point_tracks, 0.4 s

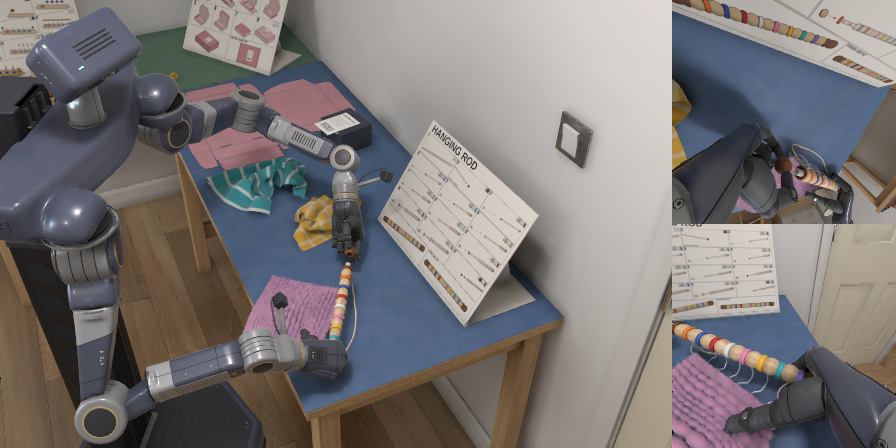R -10 276 1508, 10 26 96, 99 1 -11, 31, tips 60 -13 115, 21 32 98, 5 34 75, -10 37 59, -15 24 69. L 30 72 1653, -15 71 -69, -22 -70 -67, 9, tips 18 -29 107, 18 -63 108, 6 -44 65, -10 -41 58, -22 -41 52. Base. Camera 1953, -2 -78 -63
0: (323.9, 347.9, 1.393)
1: (318.5, 352.9, 1.511)
2: (342.5, 353.6, 1.506)
3: (0.060, -0.013, 0.115)
4: (0.021, 0.032, 0.098)
5: (0.005, 0.034, 0.075)
6: (-0.010, 0.037, 0.059)
7: (-0.015, 0.024, 0.069)
10: (355.0, 217.6, 1.736)
11: (346.8, 249.6, 1.643)
12: (349.4, 258.1, 1.663)
13: (0.018, -0.029, 0.107)
14: (0.018, -0.063, 0.108)
15: (0.006, -0.044, 0.065)
16: (-0.010, -0.041, 0.058)
17: (-0.022, -0.041, 0.052)
base: (0.000, 0.000, 0.000)

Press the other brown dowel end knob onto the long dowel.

0: (323.9, 347.9, 1.393)
1: (318.6, 352.8, 1.511)
2: (342.4, 353.4, 1.506)
3: (0.060, -0.013, 0.116)
6: (-0.011, 0.041, 0.057)
7: (-0.013, 0.024, 0.068)
10: (353.9, 223.7, 1.723)
11: (346.2, 257.2, 1.633)
12: (348.1, 263.1, 1.646)
13: (0.017, -0.031, 0.105)
14: (0.019, -0.057, 0.106)
16: (-0.010, -0.042, 0.057)
17: (-0.021, -0.041, 0.052)
